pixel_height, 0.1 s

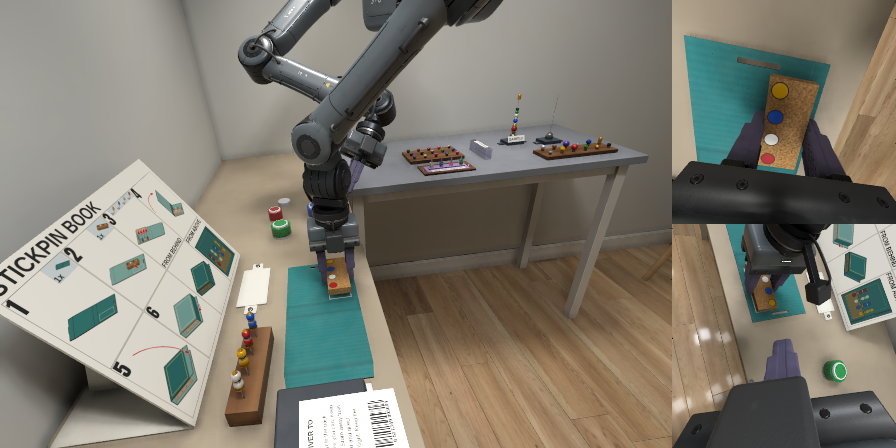R 2 306 721, -43 71 -56, -87 -50 4, 0. L -33 428 567, 0 100 0, 99 0 10, 43. Base. Camera 453, -4 48 87, 100 8 0

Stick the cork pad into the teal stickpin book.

R347187147 L336273024500500500490 B500500500
